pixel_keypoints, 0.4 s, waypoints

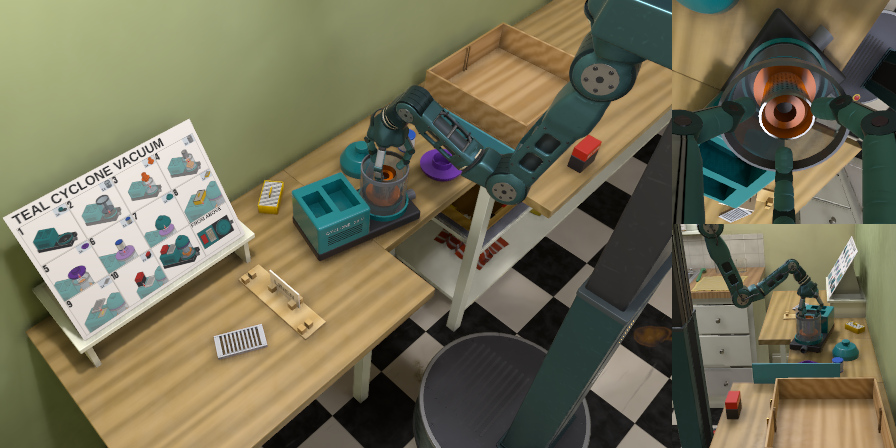R 122 -145 1553, -1 66 75, 63 58 -51, 58, tips 0 -38 153, 32 18 152, -32 19 153. Base. Camera 2096, 0 -66 -75

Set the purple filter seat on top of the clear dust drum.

R551355499536398500559425497t500499500i501501500m499501500 B500500500
